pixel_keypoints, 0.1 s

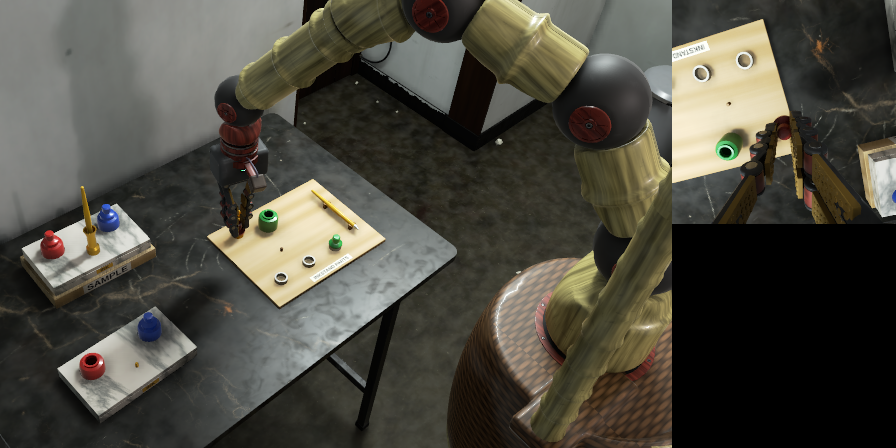R -183 -7 1418, -11 69 72, -87 29 -41, 13. Base. Camera 1899, 11 -69 -71

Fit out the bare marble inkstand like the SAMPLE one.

R382445476388512477374519478 B500500500
